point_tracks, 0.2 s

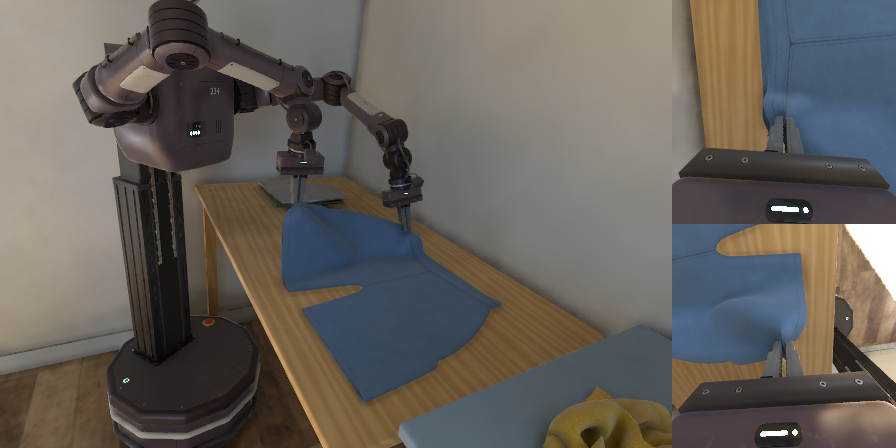R -101 -66 992, -13 88 45, -92 7 -39, 5. L 214 8 1171, 17 95 25, -92 24 -30, 3. Base. Camera 528, 9 -92 -39
0: (300.1, 152.8, 0.938)
1: (300.7, 197.3, 0.997)
2: (291.3, 197.7, 0.987)
10: (400.1, 187.2, 1.141)
11: (401.8, 226.5, 1.167)
12: (408.2, 224.7, 1.174)
base: (0.000, 0.000, 0.000)

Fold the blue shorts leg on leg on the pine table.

0: (300.4, 153.4, 0.935)
1: (301.3, 197.9, 0.995)
2: (291.2, 198.3, 0.985)
10: (400.4, 187.8, 1.139)
11: (402.4, 226.9, 1.166)
12: (408.1, 225.3, 1.172)
base: (0.024, -0.028, 0.017)
